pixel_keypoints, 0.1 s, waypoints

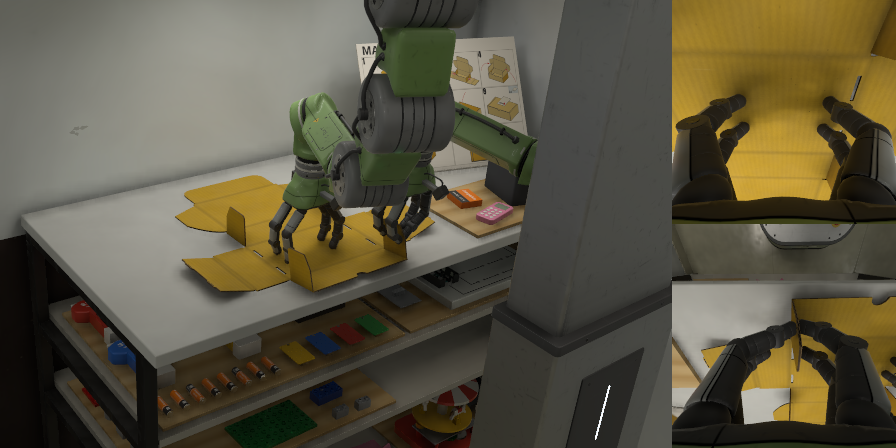R 121 12 1708, -13 85 51, -77 23 -59, 0, tips 18 8 139, 18 21 144, -18 25 146, -18 -25 146. L -56 39 1699, -8 88 46, -78 23 -58, 85, tips 18 51 147, 18 -50 146, -18 -51 147, -18 51 146. Base. Camera 826, 8 -89 -45

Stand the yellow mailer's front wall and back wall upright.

R564413510564499504556503504t500515487i500480492m500501500r500499500 L473456502445553501492531503t500499499i500496501m500500500r500498501 B499500500
